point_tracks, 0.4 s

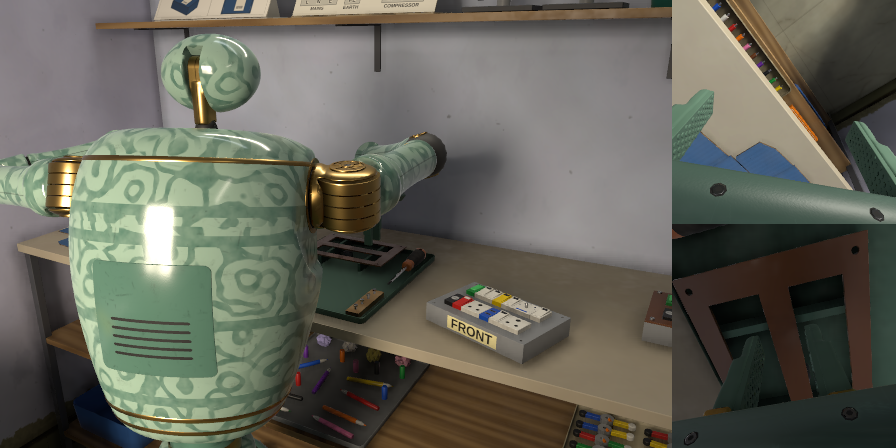R 96 36 1563, 2 95 31, -51 28 -81, 35. L -498 25 1452, 2 95 31, -98 8 -18, 110. Base. Camera 595, -2 -95 -31
0: (371.7, 192.7, 1.526)
1: (376.3, 233.8, 1.585)
2: (366.6, 240.1, 1.541)
10: (124.1, 185.2, 1.415)
11: (102.3, 235.2, 1.441)
12: (158.0, 230.9, 1.464)
base: (0.000, 0.000, 0.000)

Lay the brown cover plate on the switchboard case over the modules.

0: (372.5, 198.2, 1.530)
1: (377.0, 239.0, 1.590)
2: (367.6, 245.4, 1.546)
10: (124.1, 185.2, 1.415)
11: (102.3, 235.3, 1.441)
12: (158.0, 231.0, 1.464)
